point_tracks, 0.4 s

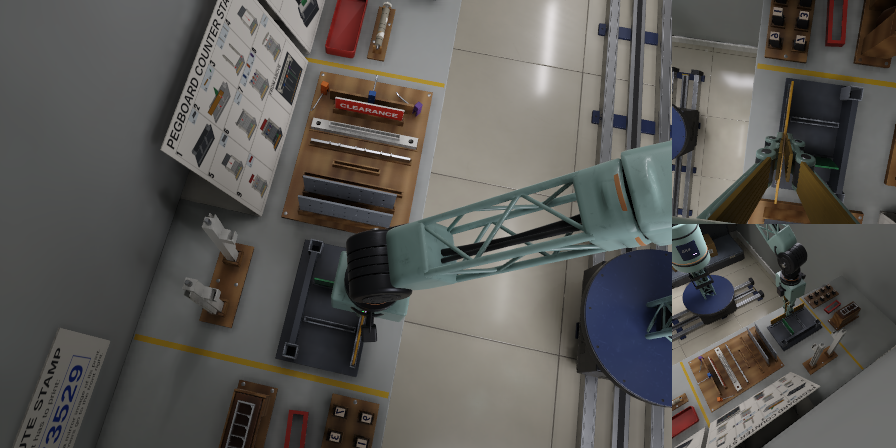R 57 165 1026, 0 31 95, -98 -21 7, 3. Camera 1096, 0 -32 -95
0: (367.7, 295.6, 0.912)
1: (369.6, 308.0, 1.025)
2: (358.4, 305.4, 1.027)

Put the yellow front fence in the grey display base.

0: (368.2, 295.3, 0.915)
1: (369.2, 307.7, 1.028)
2: (359.3, 305.5, 1.030)
